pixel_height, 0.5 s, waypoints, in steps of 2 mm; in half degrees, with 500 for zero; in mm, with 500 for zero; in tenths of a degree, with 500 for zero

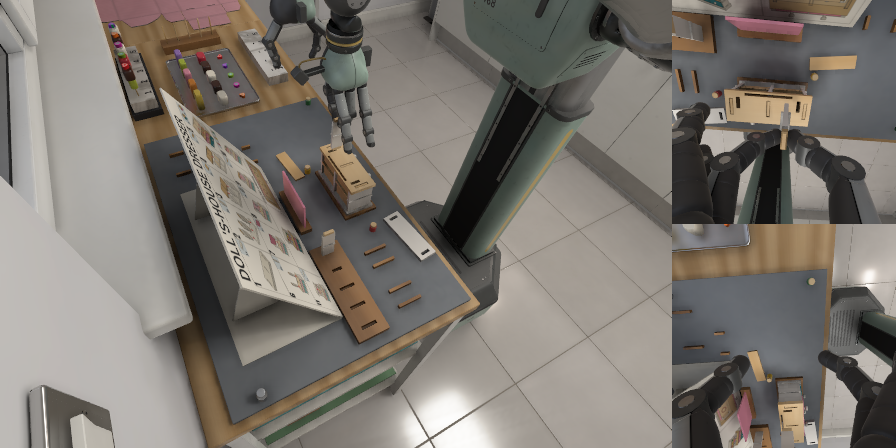R -72 468 799, 1 100 0, 89 -1 46, 69, tips 0 -44 145, 23 102 129, 0 42 146, -23 103 129. L 28 469 591, 0 100 0, -46 0 89, 1, tips 0 10 144, 23 -78 145, 0 -8 146, -23 -83 143. Base. Camera 1471, 4 81 58, 100 -5 0

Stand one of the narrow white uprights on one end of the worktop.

R294056502500500500501t500500500i500500500m500500500r500500500 L333116492501500500499t500490496i500500500m500515493r500495496 B500500500
